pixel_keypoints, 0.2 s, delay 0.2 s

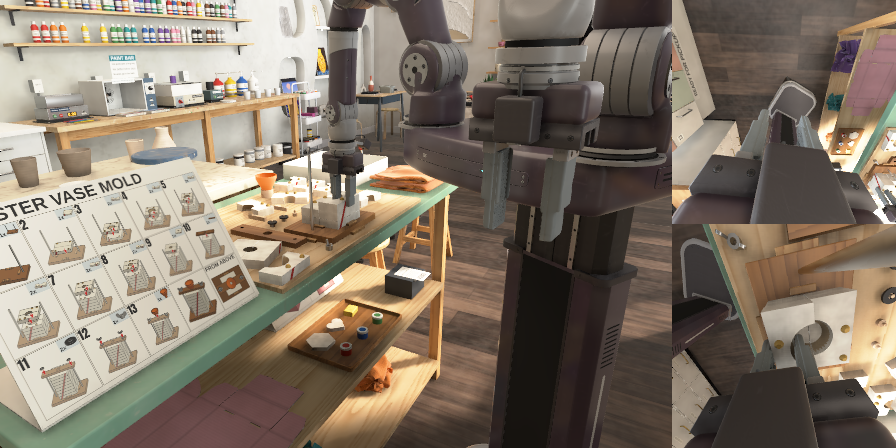R 19 -62 1227, 2 94 33, -84 -16 51, 30. L 174 -5 446, 3 94 35, -75 -20 63, 42. Base. Camera 1307, -3 -94 -34

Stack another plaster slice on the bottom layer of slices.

R505395500518466497496461504 L697292501652482500717501500 B500500500
